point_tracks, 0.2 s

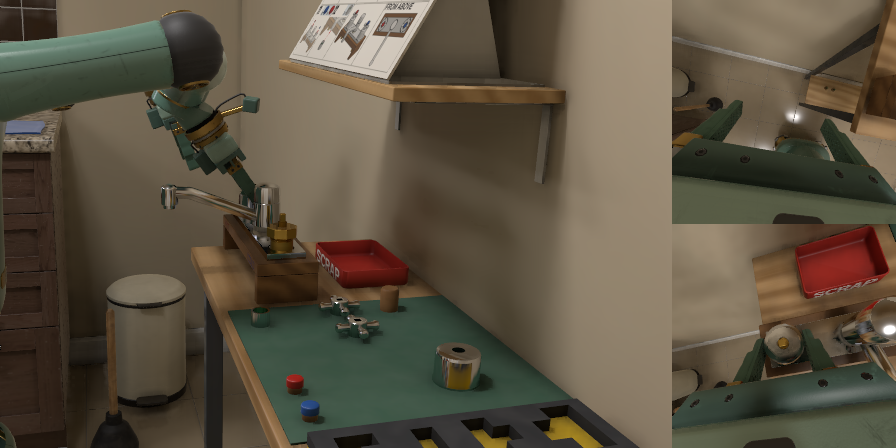R -140 -49 1285, 51 77 38, 30 26 -92, 51. L -290 -131 1492, 29 90 34, 29 25 -92, 110. Base. Camera 385, 4 -97 -25
0: (211.9, 136.6, 1.239)
1: (248.4, 189.5, 1.317)
2: (256.8, 198.7, 1.253)
10: (166.0, 98.8, 1.451)
11: (192.0, 162.6, 1.432)
12: (184.4, 151.3, 1.551)
base: (0.000, 0.000, 0.000)

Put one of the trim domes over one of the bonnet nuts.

0: (212.2, 137.6, 1.240)
1: (247.8, 189.5, 1.325)
2: (257.9, 200.6, 1.247)
10: (166.1, 98.8, 1.451)
11: (192.1, 162.7, 1.431)
12: (184.5, 151.3, 1.551)
